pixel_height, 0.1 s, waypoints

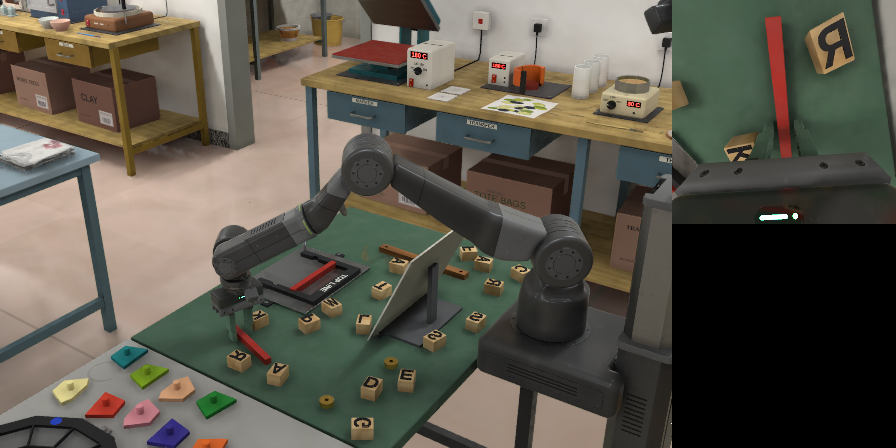R -241 1008 1531, 0 100 0, -82 0 -57, 29. Base. Camera 1024, -1 43 90, 100 2 0

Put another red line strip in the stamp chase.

R240331017500500499478 B499500500
